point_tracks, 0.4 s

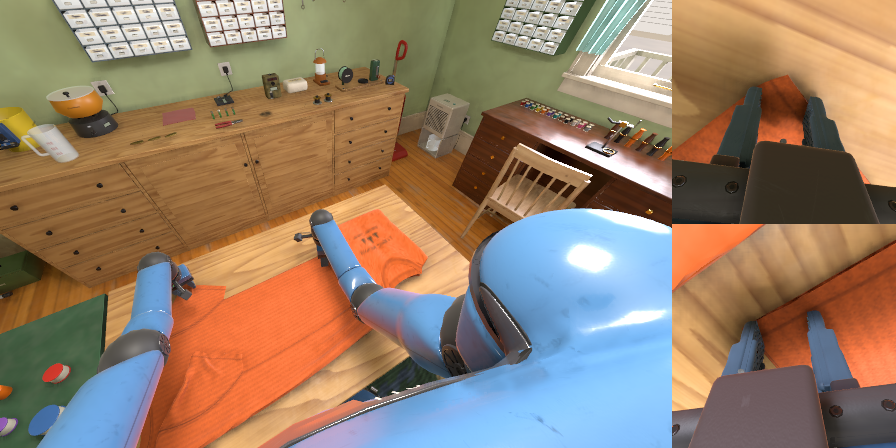R -48 137 964, 0 66 75, 15 74 -66, 40. L -542 231 877, -14 51 85, 77 -48 42, 38. Base. Head -29 49. Camera 826, 0 -66 -75
0: (321.7, 239.0, 0.874)
1: (322.0, 251.5, 0.983)
2: (323.8, 264.0, 0.944)
10: (170.0, 276.2, 0.776)
11: (192.6, 282.5, 0.890)
12: (176.0, 292.0, 0.865)
base: (0.000, 0.000, 0.000)
head: (-0.500, 0.849)

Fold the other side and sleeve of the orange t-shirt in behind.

0: (321.9, 240.0, 0.873)
1: (322.4, 253.3, 0.979)
2: (323.9, 263.8, 0.947)
10: (170.2, 276.4, 0.777)
11: (191.3, 283.4, 0.889)
12: (177.6, 291.3, 0.868)
